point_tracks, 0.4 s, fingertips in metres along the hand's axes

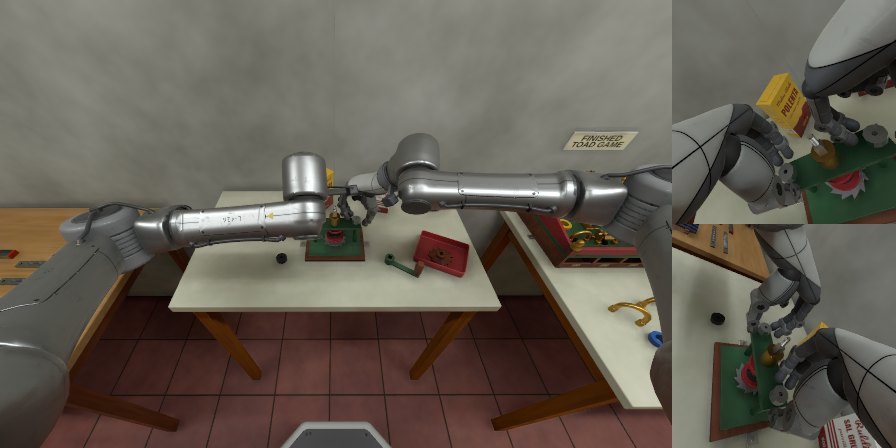R 53 -16 669, -1 69 72, -81 -43 40, 31, tips 15 27 134, 26 74 135, 7 75 135, -11 43 71. L -57 -16 669, 0 69 72, 18 71 -68, 31, tips 15 -27 134, 25 -74 135, 7 -74 135, -11 -44 71. Base. Head 0 46. Camera 1341, 0 -69 -72
0: (359.3, 178.8, 0.582)
1: (364.4, 221.1, 0.659)
2: (347.5, 212.7, 0.679)
3 thumb: (0.015, 0.027, 0.134)
4 index: (0.026, 0.074, 0.135)
5 middle: (0.007, 0.075, 0.135)
6 ring: (-0.011, 0.043, 0.071)
10: (309.6, 178.8, 0.583)
11: (314.1, 223.9, 0.652)
12: (311.7, 210.2, 0.686)
13 thumb: (0.015, -0.027, 0.134)
14 index: (0.025, -0.074, 0.135)
15 middle: (0.007, -0.074, 0.135)
16 ring: (-0.011, -0.044, 0.071)
base: (0.000, 0.000, 0.000)
head: (-0.001, 0.801)

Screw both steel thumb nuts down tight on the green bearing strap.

0: (358.5, 179.1, 0.583)
1: (362.1, 220.5, 0.662)
2: (348.4, 213.7, 0.678)
3 thumb: (0.016, 0.031, 0.134)
4 index: (0.026, 0.069, 0.135)
5 middle: (0.007, 0.067, 0.135)
10: (309.7, 179.4, 0.583)
11: (313.9, 222.4, 0.657)
12: (312.2, 212.6, 0.682)
13 thumb: (0.016, -0.035, 0.134)
14 index: (0.025, -0.067, 0.136)
15 middle: (0.007, -0.065, 0.136)
16 ring: (-0.011, -0.043, 0.071)
